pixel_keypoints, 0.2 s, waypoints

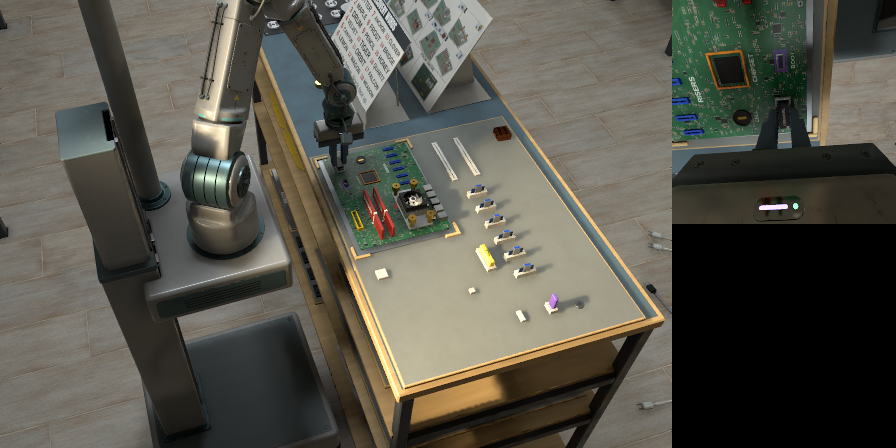R 7 -158 1746, 1 66 75, -95 23 -19, 14. Base. Camera 1257, -1 -66 -75

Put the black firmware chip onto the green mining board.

R502349503507404502496407503 B500500500
